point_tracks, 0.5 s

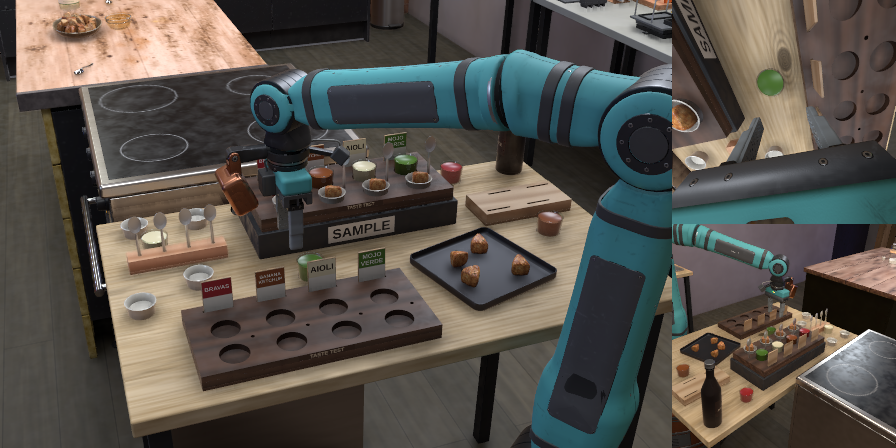R -75 12 1328, 0 88 48, 32 46 -83, 61. Camera 1587, 0 -87 -50
0: (286.5, 163.4, 1.270)
1: (282.1, 219.2, 1.362)
2: (295.9, 242.1, 1.295)

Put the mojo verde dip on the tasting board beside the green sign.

0: (308.2, 182.6, 1.314)
1: (302.5, 234.7, 1.406)
2: (316.8, 258.1, 1.340)
